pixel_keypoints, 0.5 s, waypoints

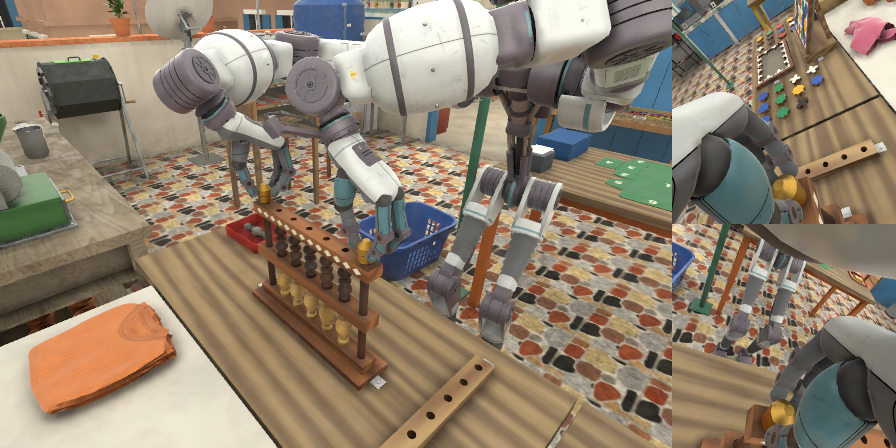R -151 -77 825, 0 87 49, 92 -19 35, 22, tips 22 36 153, 34 78 154, 8 77 154. L 48 31 633, 0 88 48, -78 -30 55, 21, tips 22 -37 153, 34 -79 154, 8 -78 154. Base. Camera 623, 0 -87 -49

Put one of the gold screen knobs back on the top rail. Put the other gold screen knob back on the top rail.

R423361503424442519432448486t502528490i498485495m500487494 L533425500531523501530536501t504468488i497517494m499514494 B500500500
